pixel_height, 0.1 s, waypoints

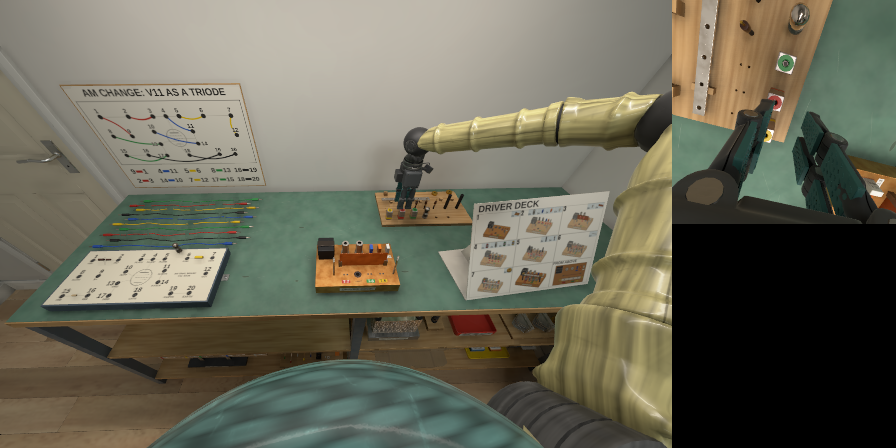R 253 563 686, 0 100 -2, 2 -2 -100, 33. Base. Camera 680, 0 71 71, 100 0 0

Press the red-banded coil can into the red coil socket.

R403203089502500499500 B500500500
